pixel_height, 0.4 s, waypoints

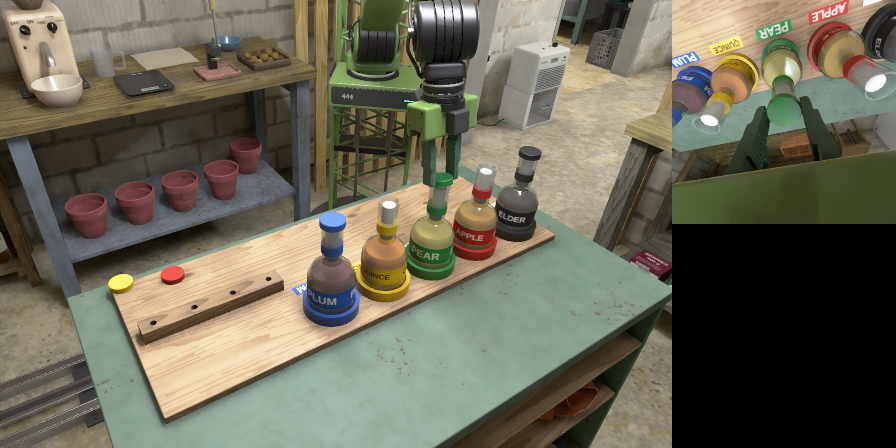R 188 442 762, 9 99 -15, 84 1 54, 40. Base. Camera 638, 1 58 82, 100 -2 0

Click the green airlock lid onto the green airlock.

R439184189515500510461 B500500500
